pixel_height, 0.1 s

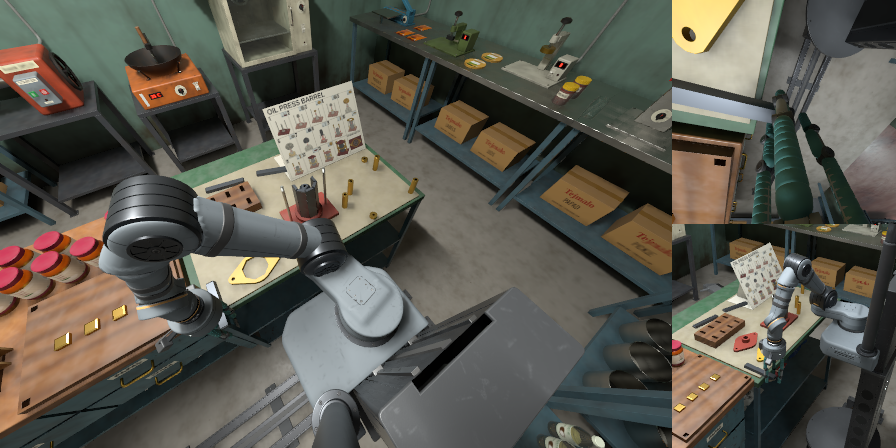R -337 736 122, -1 100 0, 100 1 5, 49. Base. Camera 746, 0 83 55, 100 0 0

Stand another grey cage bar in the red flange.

R224324011500500500480 B500500500
